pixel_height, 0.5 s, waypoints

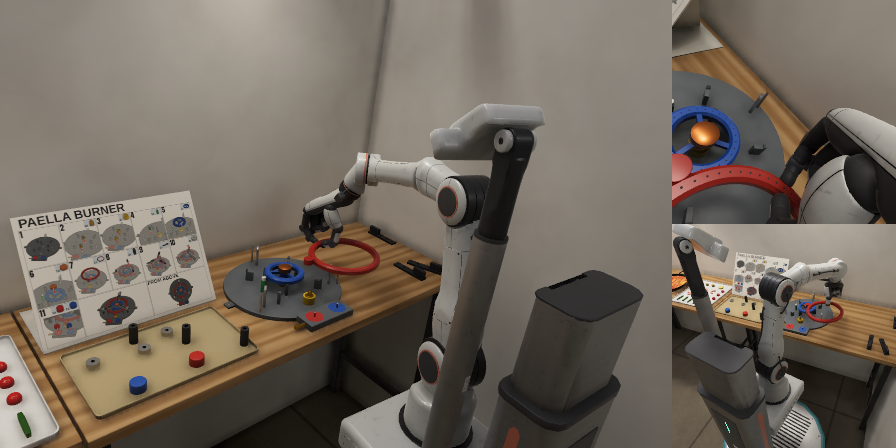R 30 656 1381, 7 100 -3, -83 8 56, 2, tips 26 49 155, 26 81 156, 9 64 89, -14 61 79, -31 59 72. Base. Camera 760, 5 39 92, 99 -12 0

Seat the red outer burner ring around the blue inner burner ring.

R302252105498433499498t501531481i506471480m500500501r500500500l501500501
